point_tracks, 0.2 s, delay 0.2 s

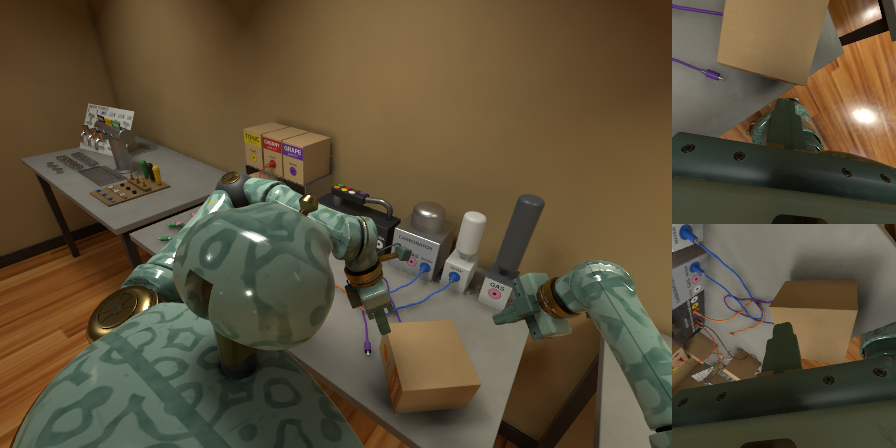R 342 197 685, -34 49 80, 11 87 -48, 0. L 95 205 658, 32 87 38, 15 36 -92, 0. Base. Camera 732, 4 -86 -51
0: (549.9, 300.5, 0.588)
1: (498.3, 313.0, 0.690)
2: (501.8, 322.7, 0.680)
10: (365.9, 277.4, 0.612)
11: (384.2, 329.1, 0.649)
12: (381.4, 322.6, 0.667)
base: (0.000, 0.000, 0.000)

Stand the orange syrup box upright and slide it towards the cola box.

0: (549.5, 300.1, 0.589)
1: (498.0, 312.7, 0.690)
2: (501.5, 322.5, 0.681)
10: (365.7, 277.1, 0.613)
11: (384.1, 328.9, 0.649)
12: (381.2, 322.3, 0.668)
base: (-0.017, -0.031, 0.000)
